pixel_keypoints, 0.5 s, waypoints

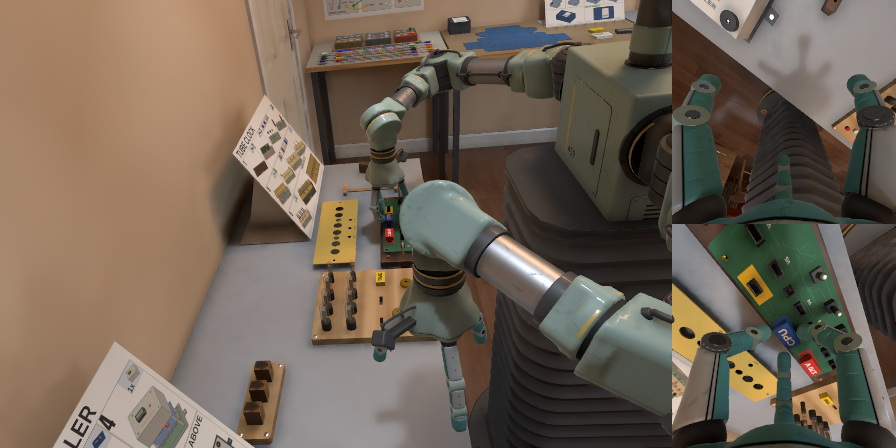R 130 -31 1260, 12 83 54, 39 46 -80, 35, tips 0 -26 146, 22 13 146, -22 13 146. L 137 190 659, 11 83 54, -91 -13 39, 142, tips 0 82 147, 71 -41 147, -71 -41 147. Base. Camera 732, -11 -83 -54

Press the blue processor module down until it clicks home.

R547416498547475491553483505t500512500i490495500m511494500 L601611500 B500500500
